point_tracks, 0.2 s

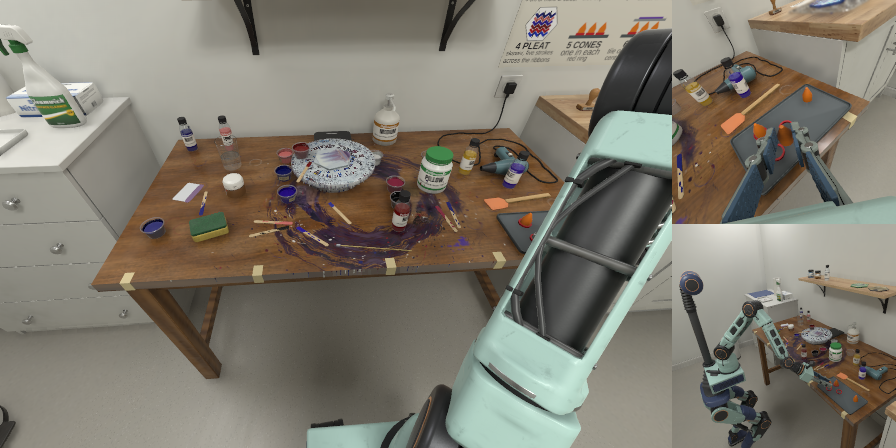R 571 6 742, 37 -11 92, 89 31 -32, 24. Base. Head -4 45. Camera 615, 0 -71 -71
0: (583.0, 232.2, 0.632)
1: (553.9, 222.7, 0.749)
2: (574.3, 228.3, 0.735)
base: (0.000, 0.000, 0.000)
head: (-0.069, 0.784)

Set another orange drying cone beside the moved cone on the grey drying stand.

0: (580.8, 224.1, 0.653)
1: (553.5, 216.3, 0.770)
2: (572.2, 221.2, 0.756)
